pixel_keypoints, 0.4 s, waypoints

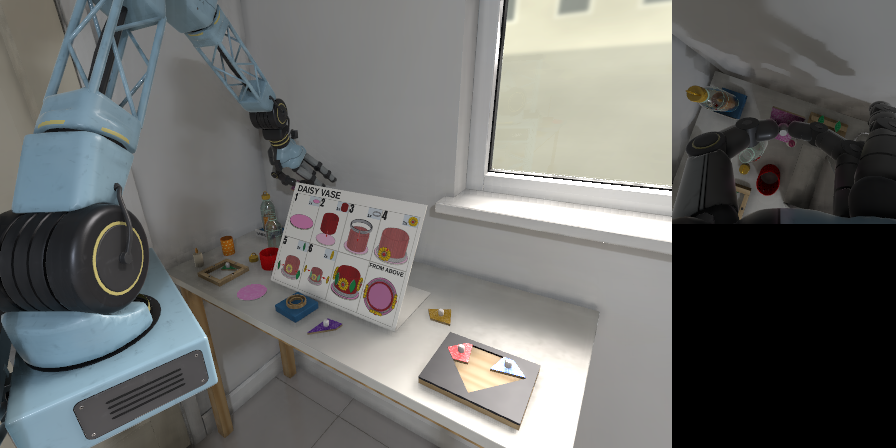R -125 -133 1234, 22 63 75, 93 10 -36, 10, tips 0 -19 158, 30 114 166, 0 15 160, -30 113 166. Camera 1326, -6 -92 -38

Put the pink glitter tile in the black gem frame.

R471371394485402414491404414t500501499i500500500m500497499r500500500
